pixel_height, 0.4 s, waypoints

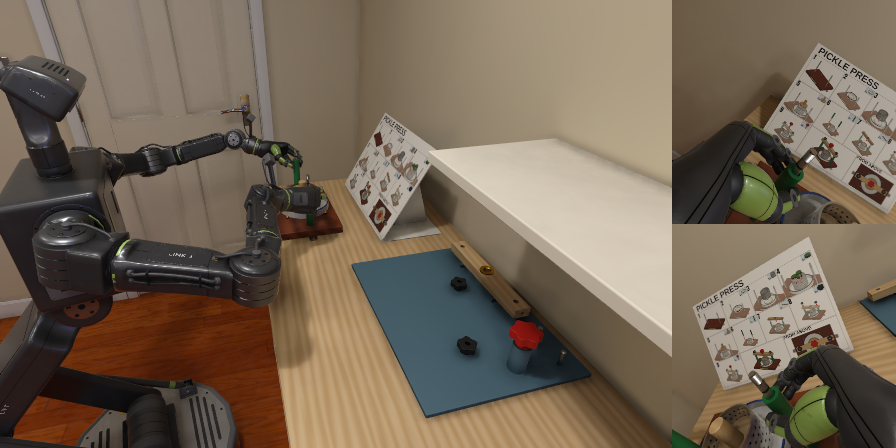R -82 507 1057, 1 43 90, 100 0 -1, 20, tips 16 27 125, 24 63 125, 7 63 125, -10 43 56, -22 42 51. L -143 503 1286, 67 43 -60, -65 -4 -76, 20, tips 15 -29 125, 25 -62 126, 7 -64 125, -10 -43 56, -22 -42 51. Base. Camera 637, 0 50 87, 100 1 0

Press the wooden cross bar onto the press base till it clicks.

R310195141498499500516t499494499i500509500m500510500r500499506l500499505 L289154157500500500517t500508500i499489500m500492500r500502508l501502507 B500500500
